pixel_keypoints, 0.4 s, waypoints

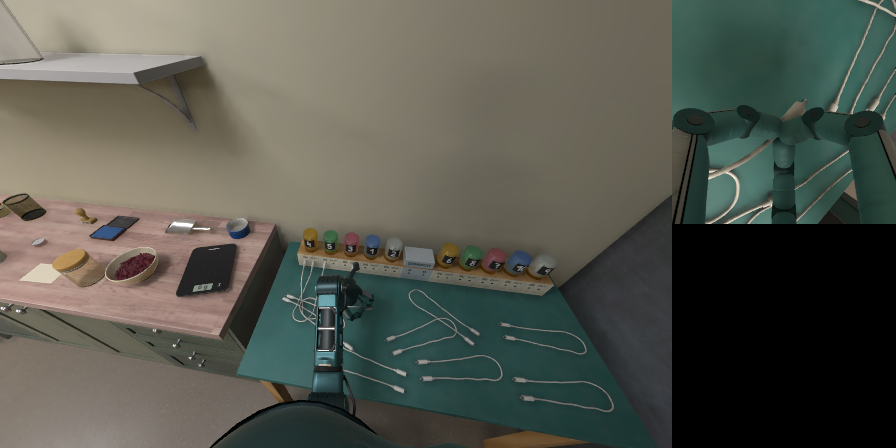R 97 284 781, 59 62 52, 35 38 -86, 1, tips 0 -10 137, 4 2 134, -10 5 137. Base. Head -23 43. Camera 801, 0 -73 -68

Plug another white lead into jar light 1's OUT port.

R511593499527605522534613515t500517486i483490484m520488480 B500500500
